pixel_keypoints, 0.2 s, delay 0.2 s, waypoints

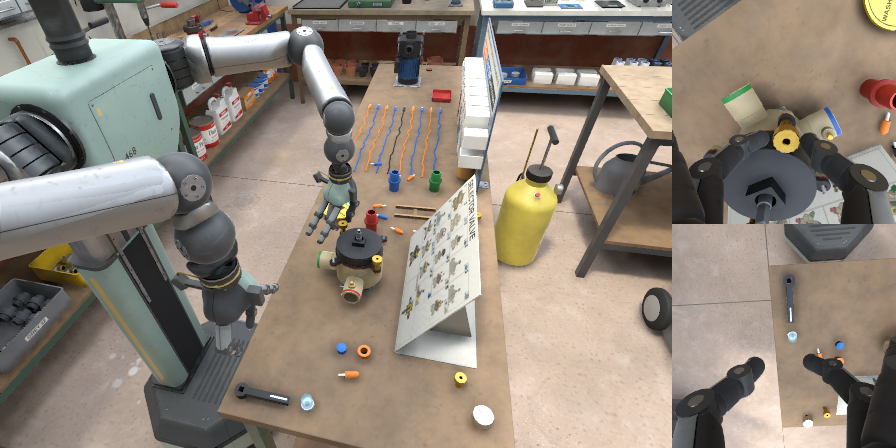R -160 190 658, 5 75 66, 22 -65 73, 36, tips 0 -28 145, 23 99 133, 0 26 147, -23 101 131. L 17 -6 1076, 4 76 65, 72 -47 51, 29, tips 0 24 145, 23 -103 129, 0 -22 146, -23 -102 130. Base. Camera 857, -5 -76 -65

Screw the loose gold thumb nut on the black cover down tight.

R390597499400683502412644496t500500500i500504496m500501500r500502499 L504443499506490499504501500t500490497i500502502m500514496r500501501 B500500500
